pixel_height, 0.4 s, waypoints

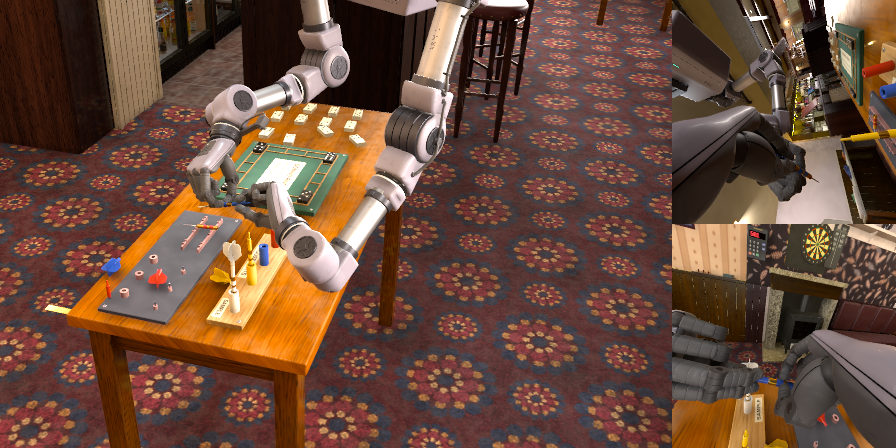R -204 751 1276, 23 88 -42, -66 -18 -73, 0, tips 15 37 108, 22 54 110, 5 44 69, -11 41 62, -27 38 56. L -161 737 1262, -90 16 40, -30 42 -86, 0, tips 16 -41 124, 21 -54 125, 5 -54 126, -12 -43 56, -28 -40 51. Base. Camera 940, 1 52 85, 100 -2 0

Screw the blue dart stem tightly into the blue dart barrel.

R221207189t502505498i500495497m500500499r500500499l500500500 L241205204408528533501t499489496i500503499m500508496r500500500l500500500 B500500500
